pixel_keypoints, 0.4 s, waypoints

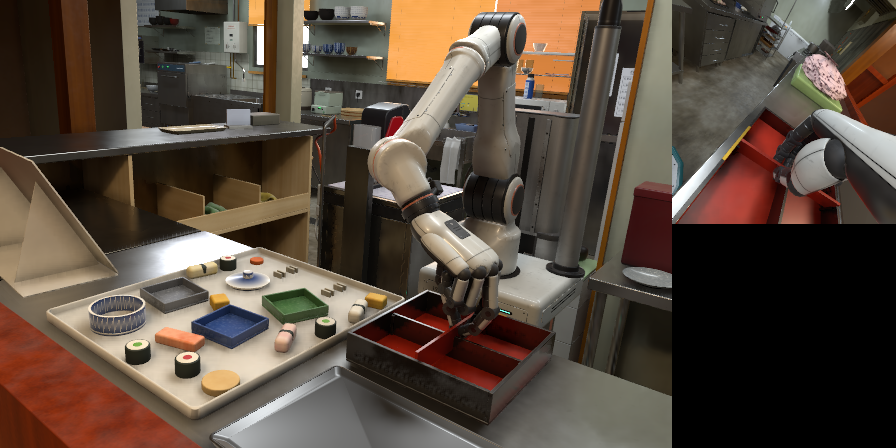R 214 167 951, -2 97 25, 77 18 -61, 0, tips 21 55 176, 33 76 178, 9 76 177, -15 61 79, -31 59 72. Base. Camera 1407, 5 -96 -28

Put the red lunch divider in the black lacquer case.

R629554503618652503629657503t503523491i497487494m499488494r500500500l501500500 B500500500
